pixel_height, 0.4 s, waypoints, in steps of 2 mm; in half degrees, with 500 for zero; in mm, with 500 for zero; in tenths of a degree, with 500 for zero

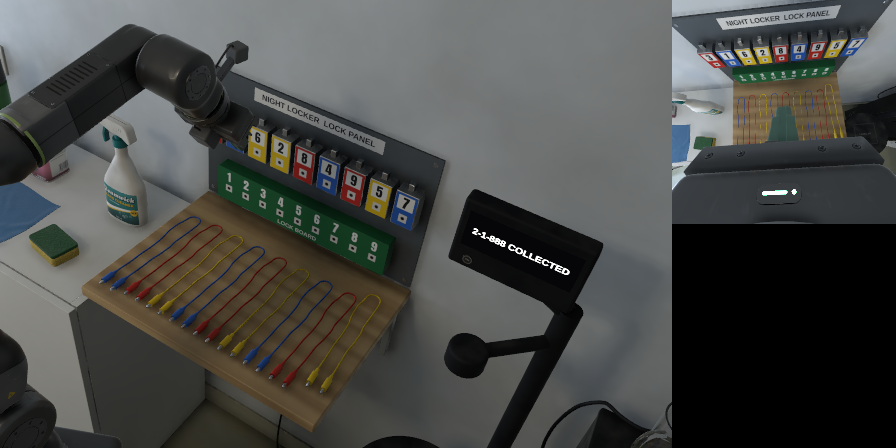R -83 599 887, 31 79 53, 86 0 -50, 0. Base. Camera 1858, 8 65 76, 99 -12 0

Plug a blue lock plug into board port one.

R234206565475500515500
